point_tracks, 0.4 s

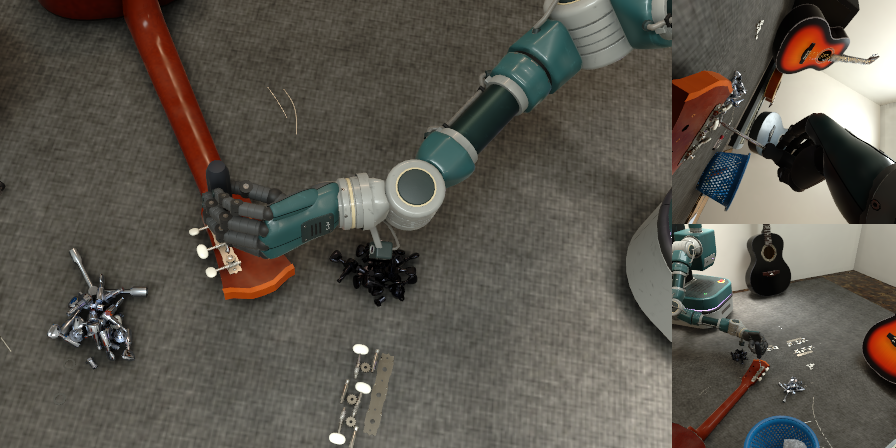R -133 -23 952, -88 -37 30, -47 69 -55, 19, tips 5 28 123, 22 61 125, 4 63 126, -12 63 124, -27 63 109. Camera 1004, 8 -46 -88
0: (310.6, 241.8, 0.916)
1: (230.7, 192.6, 0.963)
2: (212.6, 214.8, 0.941)
3: (0.005, 0.028, 0.123)
4: (0.022, 0.061, 0.125)
5: (0.004, 0.063, 0.126)
6: (-0.012, 0.063, 0.124)
7: (-0.027, 0.063, 0.109)

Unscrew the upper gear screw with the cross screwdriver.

0: (255.1, 283.2, 0.883)
1: (226.7, 203.3, 0.954)
2: (208.0, 209.8, 0.948)
3: (0.009, 0.050, 0.117)
4: (0.020, 0.050, 0.121)
5: (0.004, 0.055, 0.123)
6: (-0.012, 0.059, 0.122)
